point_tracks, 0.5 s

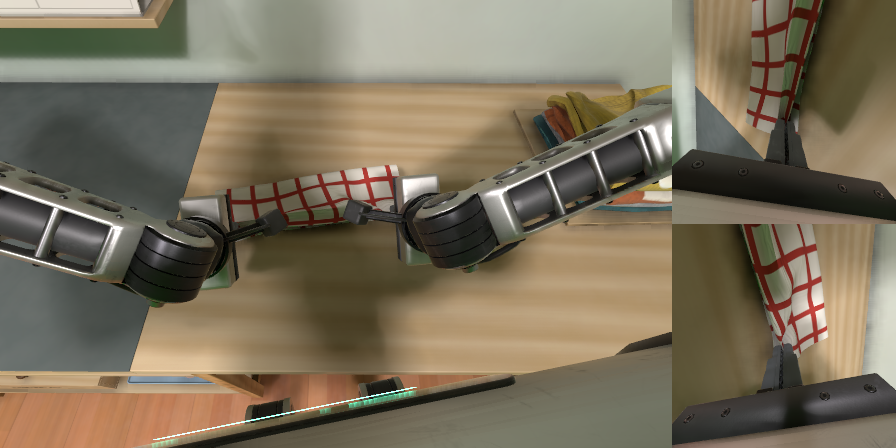R 98 -18 519, -7 -11 99, -9 -99 -12, 2. L -161 10 501, -7 -11 99, 9 99 12, 2. Base. Head -10 58. Camera 1256, 0 -53 -85
0: (422.0, 219.6, 0.400)
1: (397.5, 218.6, 0.521)
2: (396.5, 204.9, 0.518)
10: (204.0, 243.3, 0.382)
11: (230.3, 236.9, 0.502)
12: (228.5, 222.7, 0.500)
base: (0.000, 0.000, 0.000)
head: (-0.175, 1.013)

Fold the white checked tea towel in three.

0: (423.0, 223.7, 0.400)
1: (398.2, 219.3, 0.520)
2: (397.4, 206.8, 0.517)
10: (204.9, 249.3, 0.382)
11: (230.5, 239.6, 0.502)
12: (228.4, 224.9, 0.499)
